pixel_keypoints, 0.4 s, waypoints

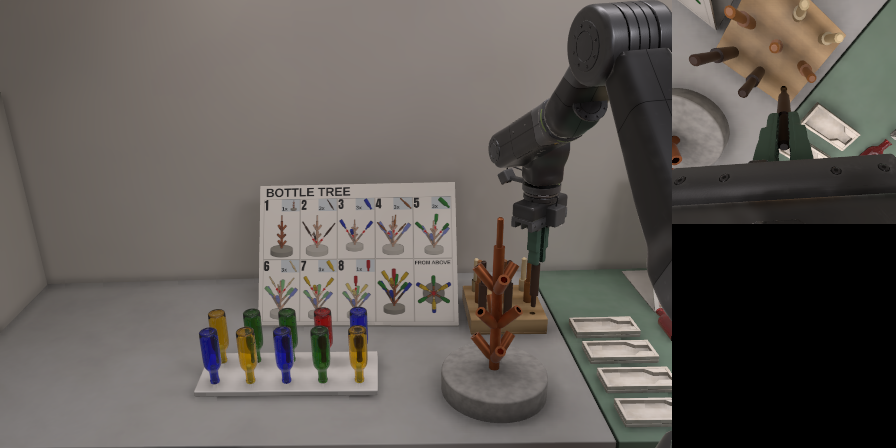R 390 63 1270, 5 93 37, 78 -27 56, 9. Base. Camera 712, -5 -93 -37

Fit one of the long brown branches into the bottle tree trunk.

R715447476698539469705538466 B500500500
